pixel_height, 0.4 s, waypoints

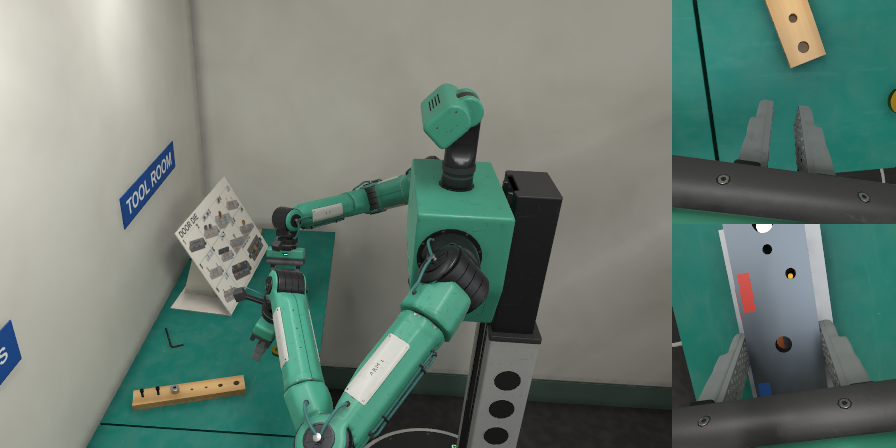R -128 1000 1487, -2 94 -34, -100 0 6, 56. L -156 918 1092, -32 94 8, 30 2 95, 19. Base. Camera 1071, 1 46 89, 100 -3 0

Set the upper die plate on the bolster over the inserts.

R284286071500500500490 L259351154 B500500500
